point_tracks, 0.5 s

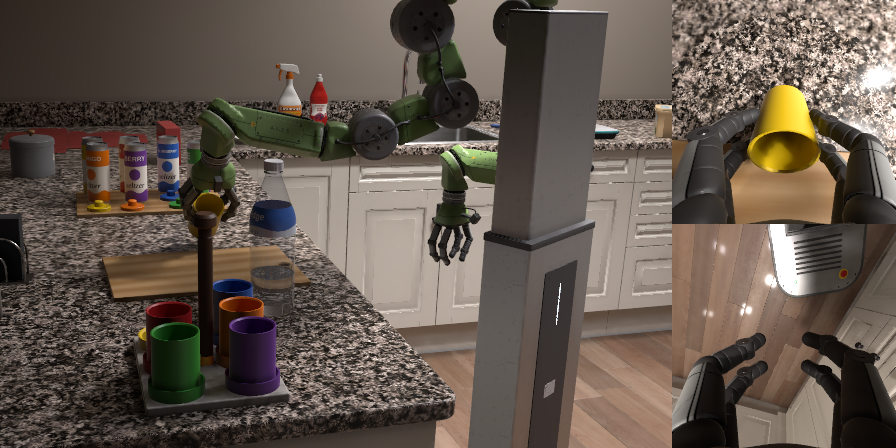R 300 86 2246, -3 96 27, -76 15 -63, 40, tips 18 -28 147, 18 28 146, -18 28 146, -18 -28 146. L -284 -26 1870, -22 71 67, 93 -7 37, 52, tips 19 34 146, 18 -34 146, -18 -34 146, -18 34 146. Base. Camera 1471, 3 -96 -26
0: (451.9, 211.8, 2.214)
1: (456.4, 253.8, 2.265)
2: (441.0, 257.7, 2.227)
3: (0.018, -0.028, 0.147)
4: (0.018, 0.028, 0.146)
5: (-0.018, 0.028, 0.146)
6: (-0.018, -0.028, 0.146)
10: (212.4, 170.1, 1.789)
11: (221.8, 210.0, 1.883)
12: (189.6, 212.1, 1.856)
13: (0.019, 0.034, 0.146)
14: (0.018, -0.034, 0.146)
15: (-0.018, -0.034, 0.146)
16: (-0.018, 0.034, 0.146)
base: (0.000, 0.000, 0.000)

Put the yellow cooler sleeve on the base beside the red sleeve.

0: (451.7, 211.8, 2.214)
1: (456.4, 253.8, 2.265)
2: (440.9, 257.8, 2.227)
10: (206.7, 156.4, 1.827)
11: (217.7, 207.3, 1.884)
12: (192.2, 208.9, 1.863)
13: (0.018, 0.024, 0.144)
14: (0.018, -0.018, 0.143)
15: (-0.018, -0.018, 0.143)
16: (-0.018, 0.017, 0.143)
